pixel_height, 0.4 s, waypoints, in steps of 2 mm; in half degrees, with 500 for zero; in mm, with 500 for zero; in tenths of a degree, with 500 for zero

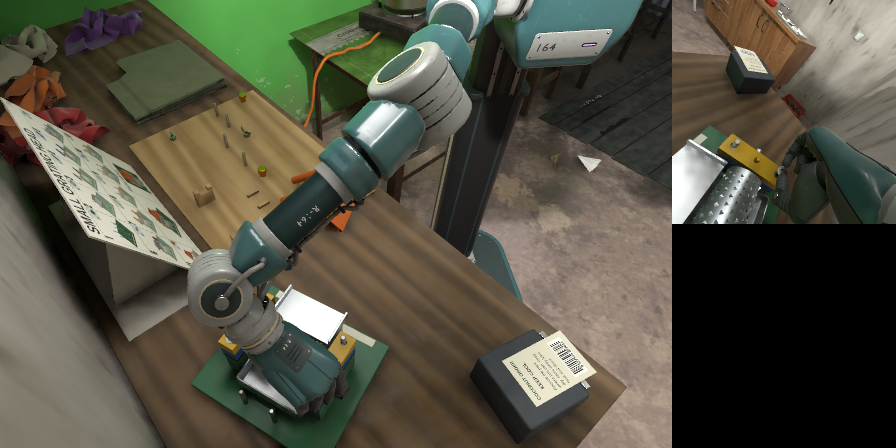R -41 644 244, 1 100 -1, 86 -1 -51, 3, tips 18 33 106, 18 59 108, 6 44 68, -10 41 60, -21 41 54. Base. Camera 1556, -1 77 64, 100 2 0

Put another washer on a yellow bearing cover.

R314386455500500500497t500502499i500496498m500500499r500500500l500500500 B500500500
